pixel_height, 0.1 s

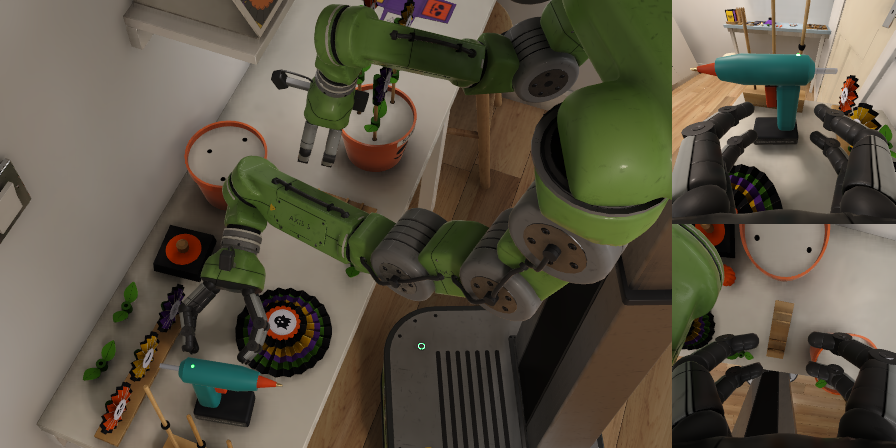R -36 1113 842, -18 98 7, 16 -4 99, 48, tips 18 -32 131, 18 32 131, -18 32 131, -18 -32 130. L -185 1204 523, -19 34 -92, -98 0 20, 67, tips 19 41 147, 18 -41 147, -18 -40 147, -18 41 147. Base. Camera 1301, -1 85 52, 100 1 0

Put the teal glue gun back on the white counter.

R318137187500500500499t500500500i500500500m500500500r500500500 L219339105500500500499t500500500i500500500m500500500r500500500 B500500500
